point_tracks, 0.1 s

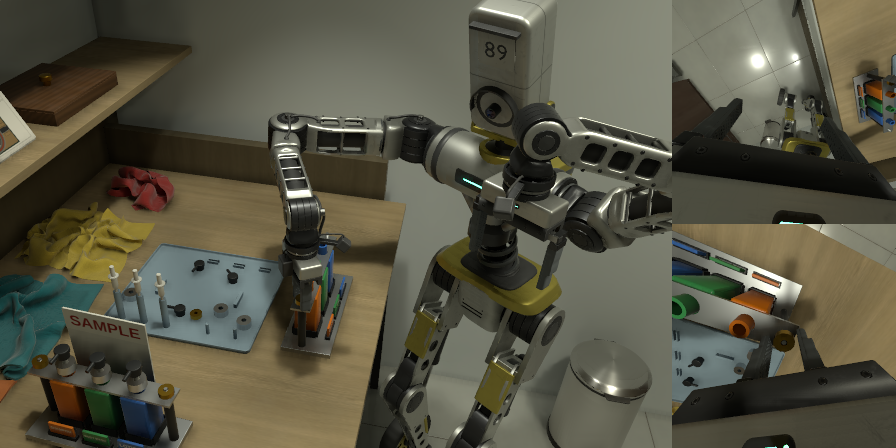R -72 155 1266, -4 83 55, 37 52 -77, 36. L 257 54 903, -4 83 55, -67 -43 61, 110. Base. Camera 977, 4 -83 -55
0: (300.9, 250.6, 1.200)
1: (296.3, 289.1, 1.287)
2: (305.1, 305.6, 1.245)
10: (524.5, 189.7, 0.837)
11: (472.4, 239.9, 0.943)
12: (546.0, 280.8, 0.864)
base: (0.000, 0.000, 0.000)

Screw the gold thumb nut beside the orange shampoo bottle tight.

0: (301.0, 250.7, 1.201)
1: (290.9, 291.4, 1.281)
2: (310.6, 303.2, 1.252)
10: (524.5, 189.7, 0.837)
11: (472.5, 239.8, 0.942)
12: (546.1, 280.8, 0.864)
